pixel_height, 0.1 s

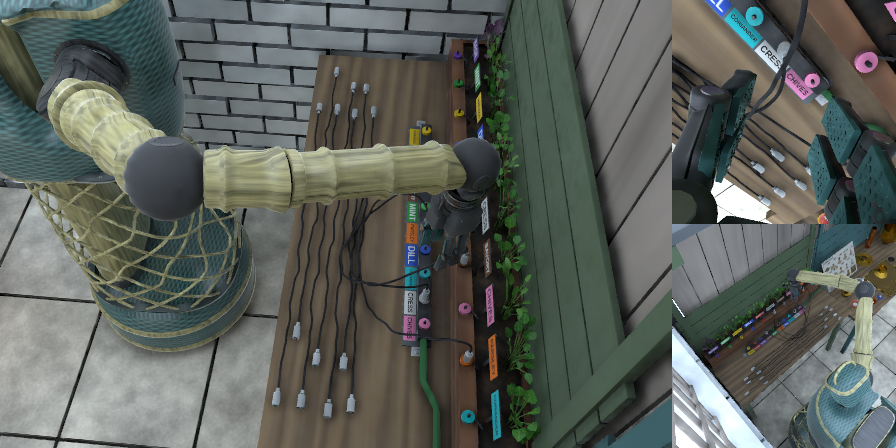R 199 1012 648, -11 99 -6, 43 -1 -90, 50. Base. Camera 1246, 0 82 57, 100 0 0

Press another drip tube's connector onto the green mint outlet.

R426258237504532489500 B500500500
